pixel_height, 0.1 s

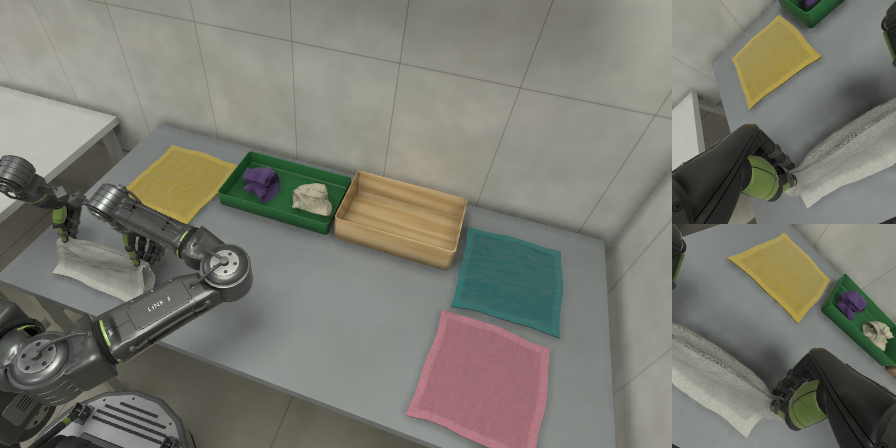R -447 881 671, -12 93 -34, 30 36 88, 1, tips 16 30 124, 21 46 124, 4 45 124, -13 47 122, -28 50 109. L -647 879 738, -12 93 -35, -29 -37 -88, 2, tips 15 -32 125, 21 -50 126, 2 -48 125, -13 -47 122, -28 -49 110. Base. Camera 972, 2 74 67, 100 -3 0

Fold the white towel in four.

R146256078498500501499t503535485i497483492m500493496l500500500 L074233080498500501498t504461482i497521490m503508495l500499500 B500500500
